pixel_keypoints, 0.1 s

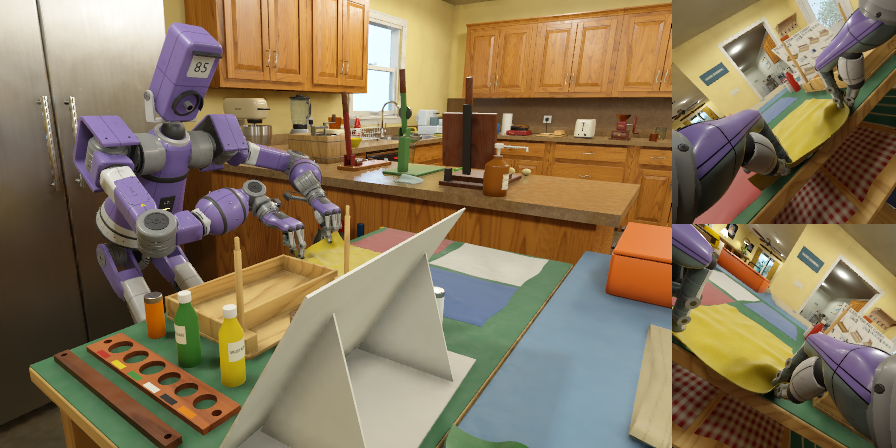R -104 88 1226, 24 97 6, 75 -15 -65, 0, tips 15 40 125, 24 49 125, 7 50 126, -10 42 56. L -18 47 1355, 18 98 -3, -51 12 85, 0, tips 9 -41 125, 18 -47 124, 6 -45 63, -10 -43 55. Base. Camera 424, 1 -97 -26

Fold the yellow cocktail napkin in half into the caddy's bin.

R448483498457546498462545498t501515495i497493497m499492496r500501499 L485465499491523499496521500t507483495i502511495m500500500r500500500 B500500500
